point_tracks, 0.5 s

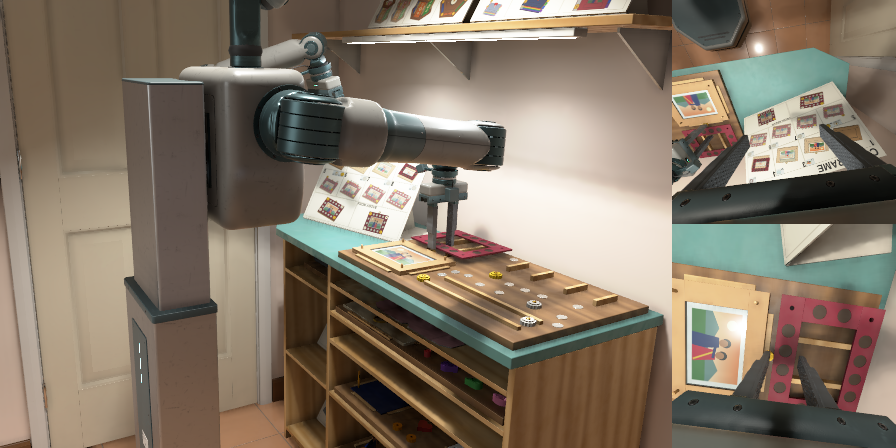R 285 51 1738, -1 97 25, 87 -11 48, 50. L 0 -274 1909, 25 89 38, -49 -22 84, 128. Base. Camera 524, 2 -97 -25
0: (442.3, 198.6, 1.709)
1: (429.6, 243.4, 1.721)
2: (450.1, 240.2, 1.755)
10: (324.8, 92.2, 1.864)
11: (323.1, 128.7, 1.972)
12: (347.4, 133.7, 1.847)
base: (0.000, 0.000, 0.000)

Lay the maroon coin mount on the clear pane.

0: (442.6, 198.0, 1.707)
1: (432.6, 242.4, 1.725)
2: (447.5, 240.0, 1.750)
